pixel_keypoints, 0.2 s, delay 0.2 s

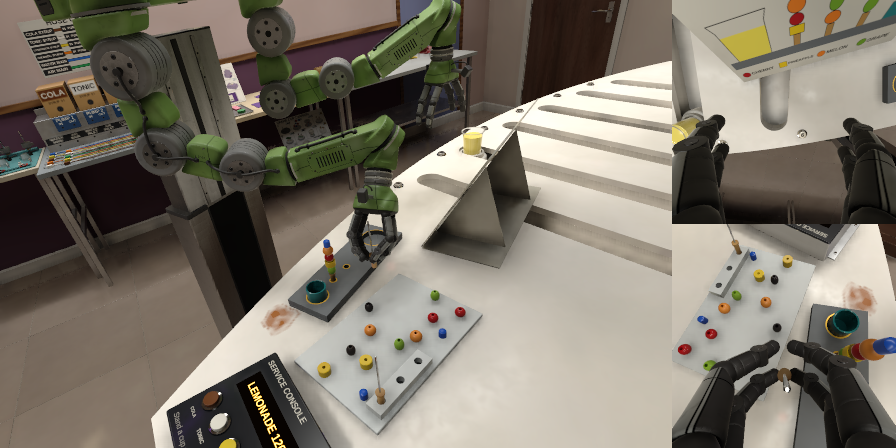R 74 67 819, -10 99 3, -90 -10 42, 7, tips 19 -12 147, 18 11 147, -18 12 147, -18 -12 147. L 304 -317 1103, 14 84 52, -78 42 -47, 126, tips 18 74 147, 18 -74 147, -18 -74 147, -18 74 147. Base. Camera 595, -14 -84 -52

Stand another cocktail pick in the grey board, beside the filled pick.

R515464571516542571503540573i500501500m500496498r500504499 L604270500587346500619325500 B500500500
